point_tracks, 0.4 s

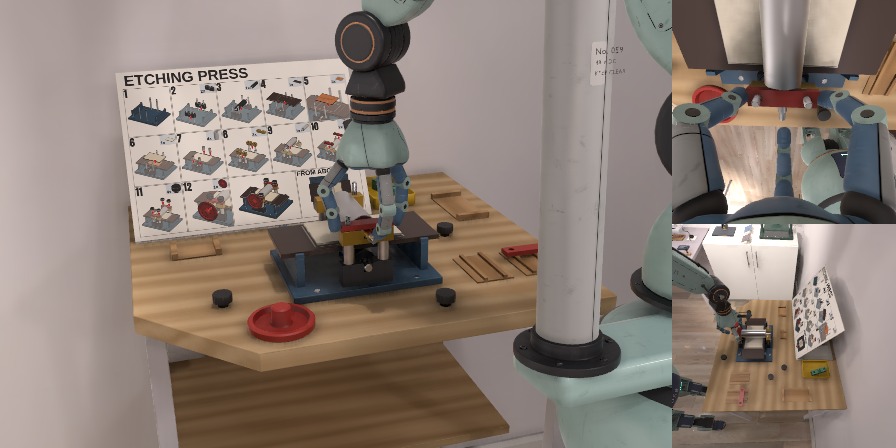R 50 1 1021, 2 93 37, 98 7 -21, 67, tips 0 -52 147, 40 26 147, -22 12 143. Base. Camera 482, -2 -93 -36
0: (371.8, 139.5, 0.977)
1: (340.7, 222.0, 1.030)
2: (403.0, 226.1, 1.012)
3: (0.000, -0.052, 0.147)
4: (0.040, 0.026, 0.147)
5: (-0.022, 0.012, 0.143)
base: (0.000, 0.000, 0.000)

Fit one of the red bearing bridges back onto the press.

0: (372.3, 139.4, 0.978)
1: (328.2, 220.9, 1.035)
2: (416.7, 227.1, 1.009)
3: (0.000, -0.067, 0.147)
4: (0.053, 0.031, 0.147)
5: (-0.048, 0.028, 0.146)
